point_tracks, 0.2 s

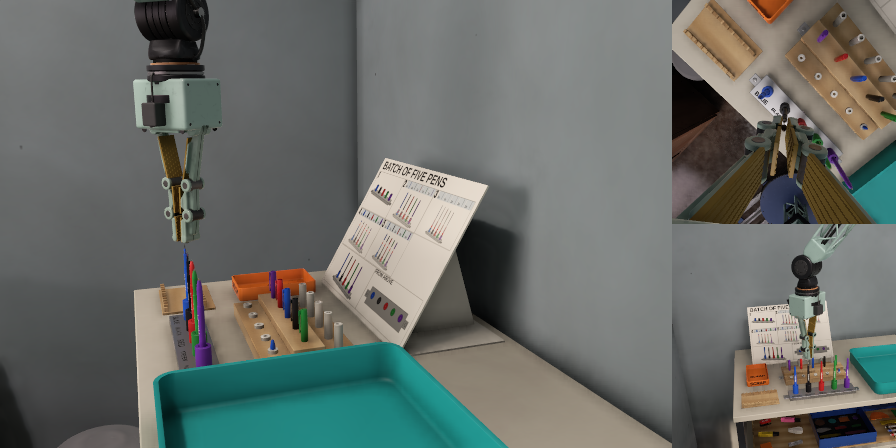R -249 5 1078, 1 98 21, 82 11 -56, 7. Camera 1223, -1 -98 -21
0: (180.3, 153.9, 1.052)
1: (179.3, 225.3, 1.085)
2: (190.5, 227.1, 1.070)

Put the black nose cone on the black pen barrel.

0: (180.4, 155.8, 1.053)
1: (179.4, 227.0, 1.086)
2: (190.6, 228.9, 1.071)
